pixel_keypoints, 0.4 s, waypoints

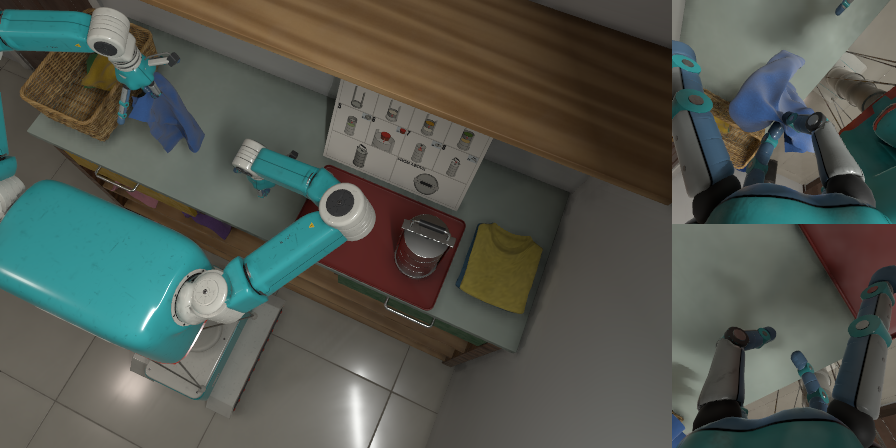R -178 -113 1353, 7 17 98, -33 93 -14, 29, tips 0 -21 123, 95 0 109, 0 21 123, -95 0 109. L -427 -303 1161, 2 28 96, 81 55 -18, 1, tips 0 6 122, 96 0 108, 0 -8 122, -96 0 109. Base. Camera 1330, 0 -34 -94

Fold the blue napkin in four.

R424418500438422500429451500i501500498m500501500r499500498 L294257500318305500313301499t500496498i500500500m500506497r500500500
